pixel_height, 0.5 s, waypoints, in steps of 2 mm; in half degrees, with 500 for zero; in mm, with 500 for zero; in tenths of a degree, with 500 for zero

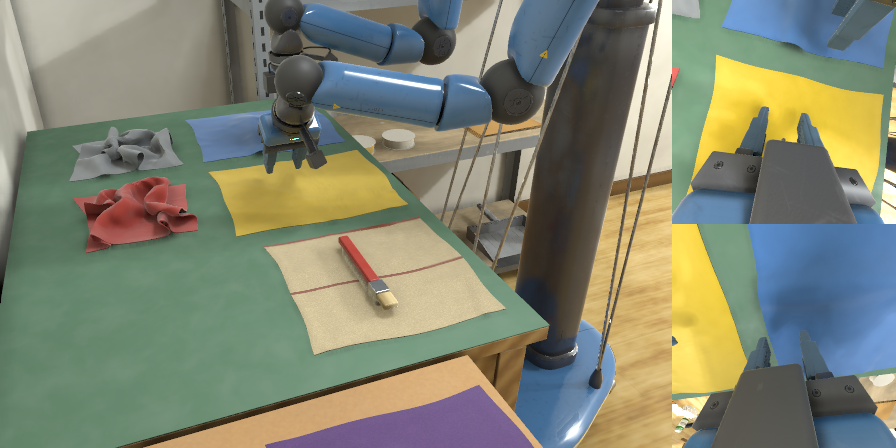R -102 468 1202, -1 100 0, -36 0 93, 44. L -104 471 1036, -20 83 52, 93 0 36, 43. Base. Camera 1312, -1 50 86, 100 2 0

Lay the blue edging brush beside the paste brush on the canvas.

R289126421500500499500 L280160420502500501502 B500500500
